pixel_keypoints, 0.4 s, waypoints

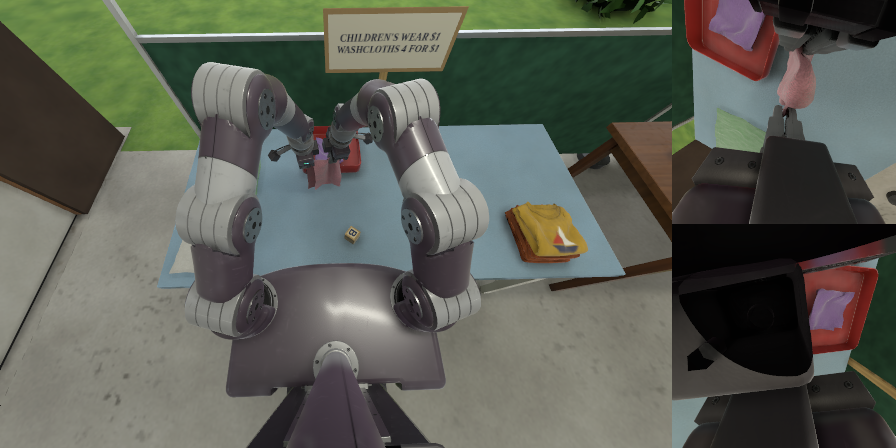R -12 -231 812, -19 19 96, -25 -96 13, 9. L -104 -210 801, -4 15 99, 24 96 -14, 7. Base. Camera 843, 0 -42 -91

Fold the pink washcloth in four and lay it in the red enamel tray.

R505364519499388522498381517 L469367527473390527472384523 B500500500
